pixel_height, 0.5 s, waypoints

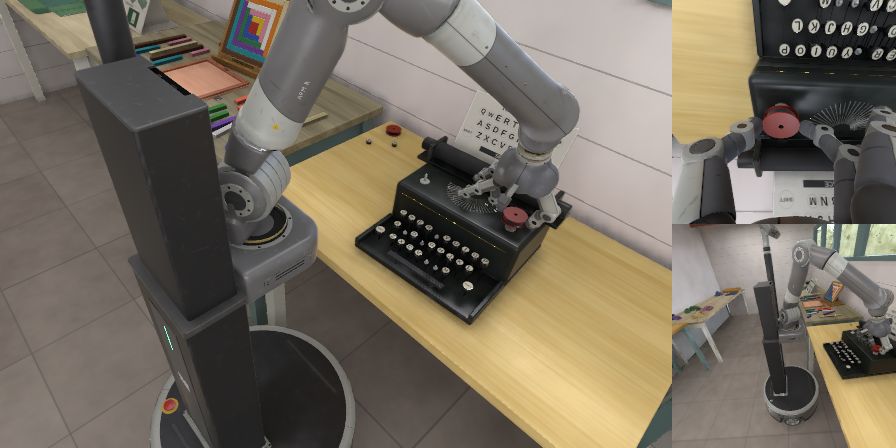R 412 601 726, 19 96 23, -72 -3 69, 48, tips 0 -41 176, 30 115 165, 0 30 178, -30 111 168. Base. Camera 784, 3 67 74, 100 -5 0

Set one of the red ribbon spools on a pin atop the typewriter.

R512215170500500500485t500504500i500501499m500496499r500500499 B500500500
